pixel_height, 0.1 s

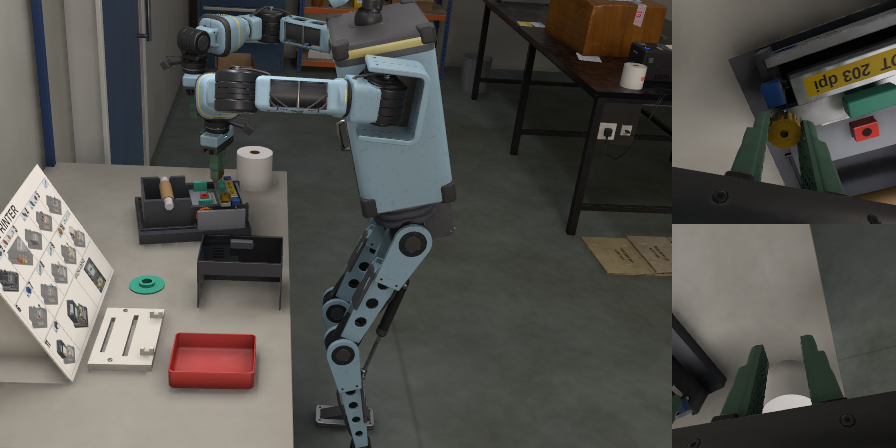R -356 758 2228, 0 100 0, 0 0 100, 30. L -261 849 2011, 1 100 -1, -29 0 -96, 25. Base. Camera 959, 3 44 90, 100 -7 0

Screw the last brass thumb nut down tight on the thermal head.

R194112201 L216172110500554500475 B500500500
